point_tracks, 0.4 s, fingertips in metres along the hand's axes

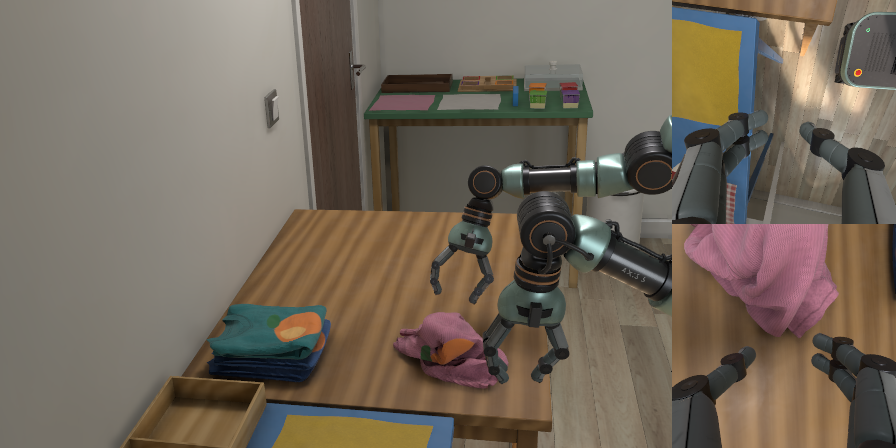R 250 141 1608, -25 96 10, -96 -26 12, 57, tips 0 -38 145, 12 37 147, -12 36 147. L 265 210 1109, -3 89 45, 99 8 -10, 32, tips 0 25 146, 12 -24 147, -12 -24 146. Base. Camera 861, -7 -92 -39
0: (470.5, 235.1, 1.596)
1: (473.2, 295.6, 1.603)
2: (437.0, 285.5, 1.613)
3 thumb: (0.000, -0.038, 0.145)
4 index: (0.012, 0.037, 0.147)
5 middle: (-0.012, 0.036, 0.147)
10: (531.6, 298.2, 1.055)
11: (537.8, 371.0, 1.107)
12: (501.2, 367.4, 1.111)
13 thumb: (0.000, 0.025, 0.146)
14 index: (0.012, -0.024, 0.147)
15 middle: (-0.012, -0.024, 0.146)
base: (0.000, 0.000, 0.000)

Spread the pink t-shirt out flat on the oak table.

0: (464.6, 244.6, 1.590)
1: (465.7, 304.6, 1.600)
2: (432.4, 295.3, 1.607)
3 thumb: (0.000, -0.035, 0.145)
4 index: (0.012, 0.034, 0.146)
5 middle: (-0.012, 0.034, 0.147)
10: (531.6, 298.2, 1.055)
11: (537.7, 371.1, 1.106)
12: (501.1, 367.4, 1.111)
14 index: (0.012, -0.025, 0.147)
